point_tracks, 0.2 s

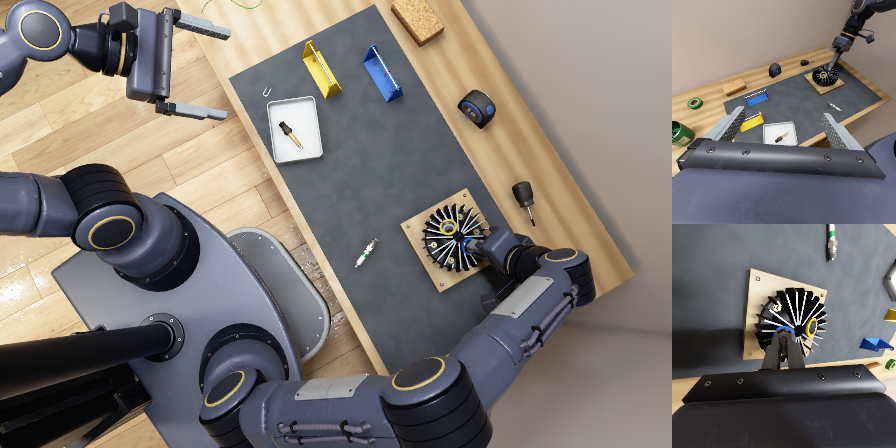R 261 46 907, -29 -14 95, -66 -69 -31, 9. L -170 -218 712, 84 6 54, -3 100 -7, 110. Base. Camera 990, 0 -15 -99
0: (518.2, 262.0, 0.794)
1: (480.7, 253.2, 0.912)
2: (471.7, 242.6, 0.903)
10: (130.0, 52.5, 0.647)
11: (216.2, 116.9, 0.708)
12: (220.0, 29.4, 0.716)
base: (0.000, 0.000, 0.000)

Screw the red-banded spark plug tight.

0: (519.3, 261.2, 0.793)
1: (477.5, 253.2, 0.909)
2: (475.9, 242.9, 0.905)
10: (130.0, 52.5, 0.647)
11: (216.2, 116.9, 0.708)
12: (220.0, 29.3, 0.716)
